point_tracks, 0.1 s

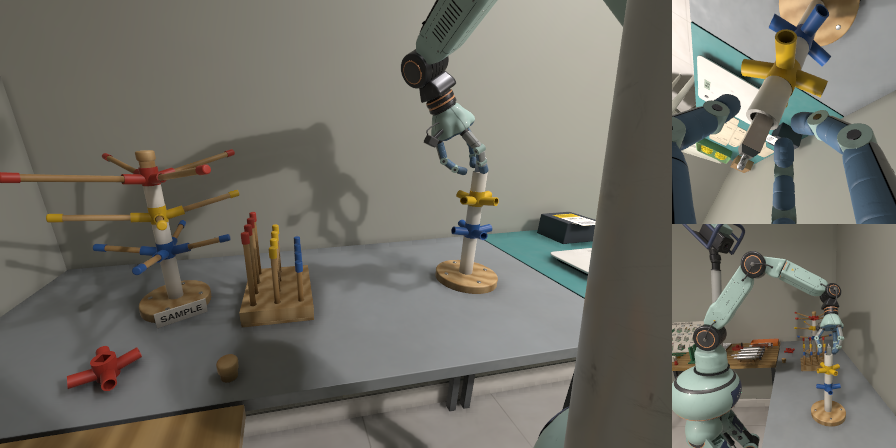R 318 -138 716, 52 79 31, -17 -26 95, 37, tips 0 -49 147, 14 8 147, -14 8 146. Base. Camera 401, -2 -95 -33
0: (448.3, 119.5, 0.679)
1: (476.1, 166.0, 0.689)
2: (461.7, 164.1, 0.743)
3: (0.000, -0.049, 0.147)
4: (0.014, 0.008, 0.147)
5: (-0.014, 0.008, 0.146)
base: (0.000, 0.000, 0.000)

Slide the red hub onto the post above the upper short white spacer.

0: (441.6, 111.7, 0.670)
1: (470.0, 158.9, 0.679)
2: (455.6, 157.9, 0.734)
